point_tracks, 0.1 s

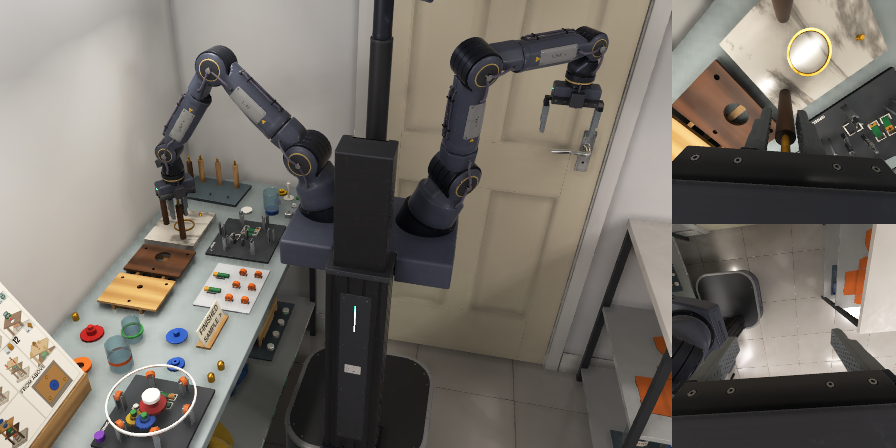R 597 -244 1557, -2 83 56, 97 14 -18, 110. L -495 -34 1897, -2 83 56, 83 -30 47, 29. Base. Camera 1165, 2 -83 -56
0: (576.9, 84.1, 1.490)
1: (539.7, 125.8, 1.568)
2: (592.1, 131.4, 1.545)
10: (173.0, 179.1, 1.830)
11: (185.4, 210.0, 1.909)
12: (170.6, 214.5, 1.886)
base: (0.000, 0.000, 0.000)

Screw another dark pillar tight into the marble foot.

0: (576.9, 84.0, 1.490)
1: (539.7, 125.7, 1.568)
2: (592.1, 131.4, 1.545)
10: (173.1, 179.3, 1.831)
11: (183.2, 208.8, 1.916)
12: (173.0, 216.1, 1.879)
